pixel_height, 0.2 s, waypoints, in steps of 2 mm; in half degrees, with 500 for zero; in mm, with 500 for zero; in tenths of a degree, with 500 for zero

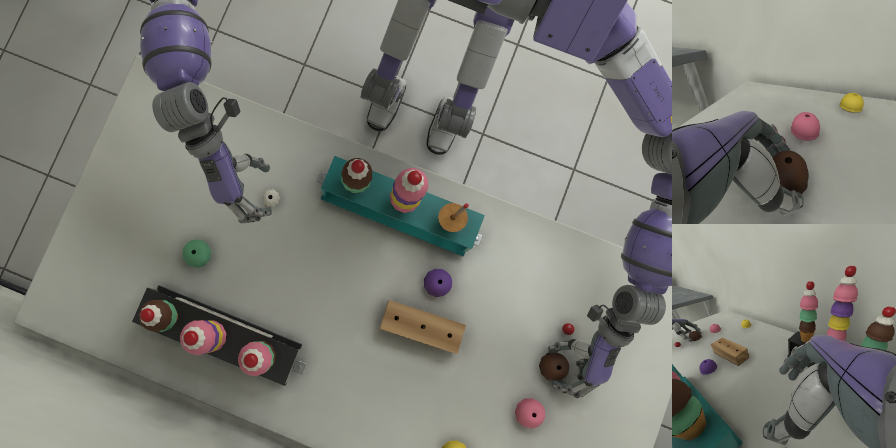R -138 1312 241, 57 82 -2, -3 0 -100, 66, tips 15 7 124, 24 87 126, 6 87 125, -10 40 66. L 439 1497 -87, -56 82 -8, -14 0 99, 52, tips 15 -13 125, 23 -78 125, 6 -80 125, -10 -40 65. Base. Camera 2256, 0 99 13, 100 0 0

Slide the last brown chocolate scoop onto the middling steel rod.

R262189472500500500501t501500500i500500500m500500500r500500499 L559366388500500500484t501489499i500506500m500506499r500500497 B500500500
